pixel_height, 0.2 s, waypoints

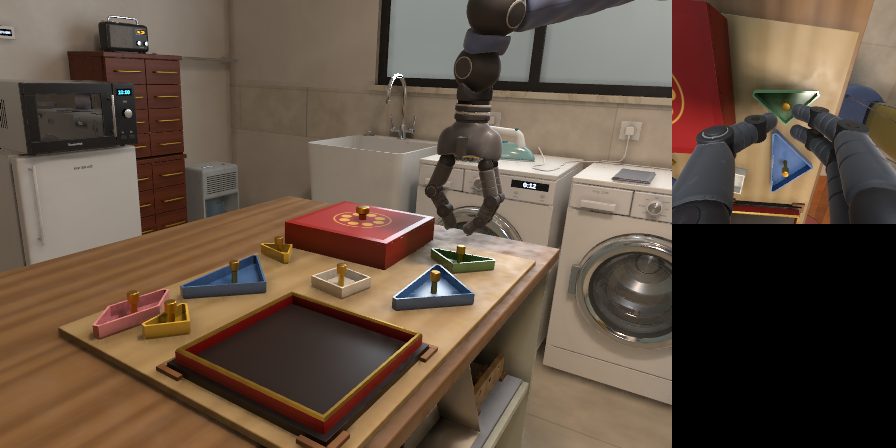R 235 248 906, 0 100 0, 85 0 -52, 17, tips 0 -20 176, 15 19 178, -15 20 178. Camera 352, 1 28 96, 100 -3 0

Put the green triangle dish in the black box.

R461223096501492500501t500500500i500500500m500500500
